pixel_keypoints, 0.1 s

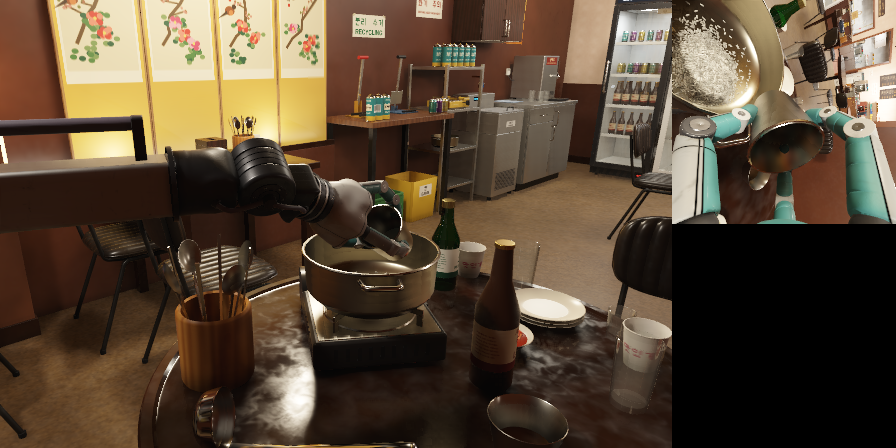R 78 13 768, 68 28 68, 73 -41 -55, 54, tips 0 -39 146, 27 18 145, -28 17 145. Camera 513, 0 -95 -31

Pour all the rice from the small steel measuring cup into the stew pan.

R494485461539538451568506463t500532487i467479481m533480481
